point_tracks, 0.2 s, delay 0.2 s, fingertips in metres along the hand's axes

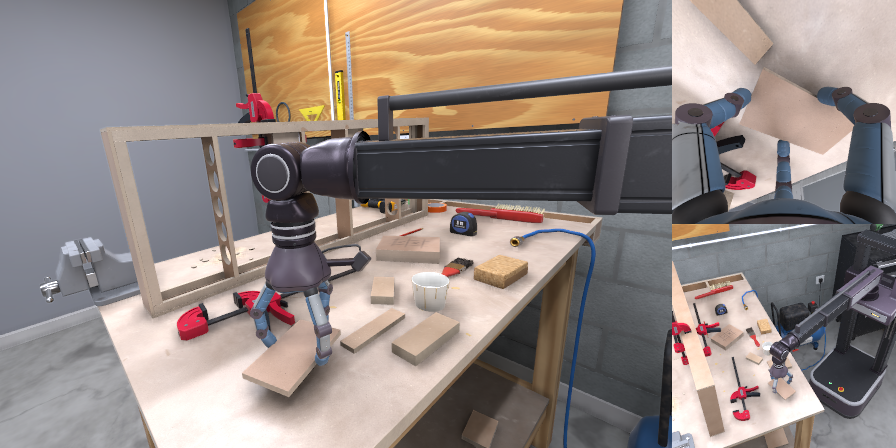R -47 167 483, 6 96 27, -50 26 -83, 84, tips 0 -49 147, 44 25 147, -44 25 147. Camera 330, -7 -96 -27
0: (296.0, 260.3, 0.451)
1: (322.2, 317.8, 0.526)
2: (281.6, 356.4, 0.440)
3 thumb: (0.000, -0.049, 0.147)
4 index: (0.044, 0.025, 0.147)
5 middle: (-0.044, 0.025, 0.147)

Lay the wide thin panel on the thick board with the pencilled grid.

0: (293.7, 240.6, 0.444)
1: (318.1, 304.0, 0.512)
2: (282.5, 334.8, 0.439)
3 thumb: (0.000, -0.045, 0.147)
4 index: (0.036, 0.021, 0.146)
5 middle: (-0.034, 0.021, 0.146)
